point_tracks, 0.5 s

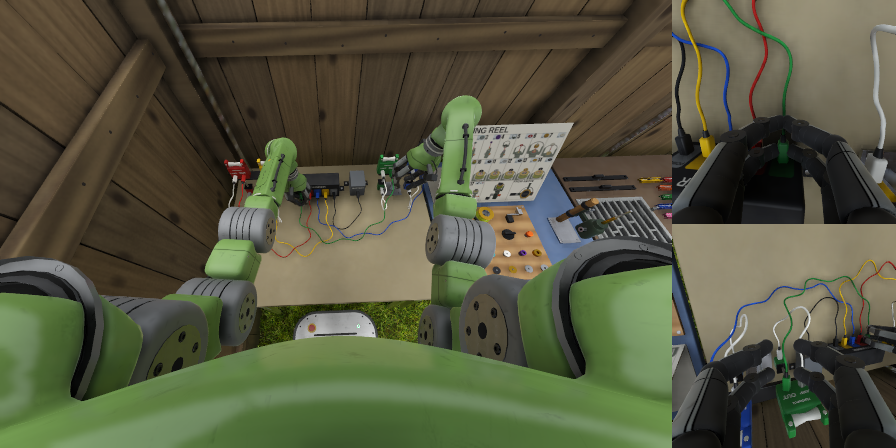R 220 -139 744, -28 44 85, -96 -9 -27, 22, tips 19 -19 146, 18 19 147, -18 19 147, -18 -19 147. L -142 -97 908, 10 48 87, -99 7 8, 0, tips 18 3 146, 18 -5 146, -18 -11 145, -18 10 145. Base. Camera 810, 0 -45 -90
0: (424.7, 155.2, 0.641)
1: (407.5, 181.5, 0.749)
2: (396.3, 179.7, 0.738)
3: (0.019, -0.019, 0.146)
4: (0.018, 0.019, 0.147)
5: (-0.018, 0.019, 0.147)
6: (-0.018, -0.019, 0.147)
10: (291.6, 179.4, 0.803)
11: (297.2, 198.9, 0.909)
12: (302.1, 198.6, 0.907)
13: (0.018, 0.003, 0.146)
14: (0.018, -0.005, 0.146)
15: (-0.018, -0.011, 0.145)
16: (-0.018, 0.010, 0.145)
base: (0.000, 0.000, 0.000)

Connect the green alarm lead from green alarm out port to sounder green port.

0: (432.9, 156.4, 0.632)
1: (415.9, 182.7, 0.741)
2: (404.3, 181.2, 0.732)
5: (-0.018, 0.018, 0.147)
10: (291.9, 179.9, 0.802)
11: (295.3, 199.0, 0.909)
12: (304.0, 198.3, 0.907)
13: (0.018, 0.018, 0.146)
14: (0.018, -0.018, 0.146)
15: (-0.018, -0.018, 0.146)
16: (-0.018, 0.018, 0.147)
